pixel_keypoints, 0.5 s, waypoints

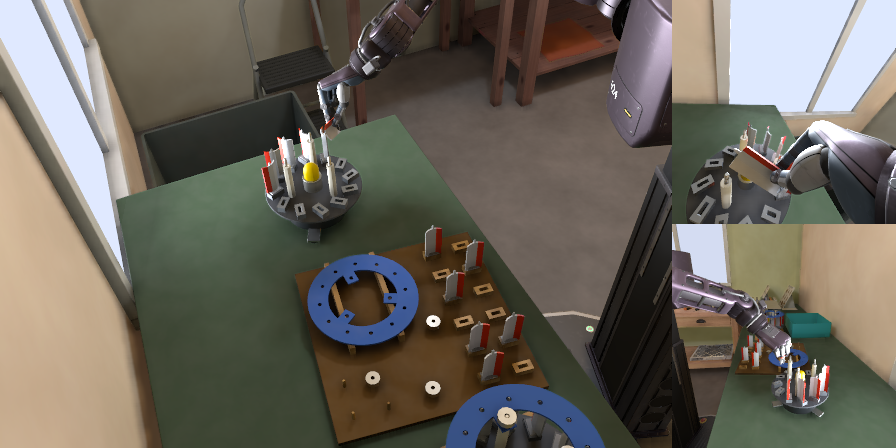R -10 -204 1266, -10 90 43, -93 -24 29, 0, tips 13 32 105, 14 42 105, 5 38 53, -9 36 47, -18 35 43. Base. Camera 1853, -9 -68 -73

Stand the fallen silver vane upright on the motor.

R507256535502349509490345510t503513495i500496498m500500500r500500500l500500500 B500500500
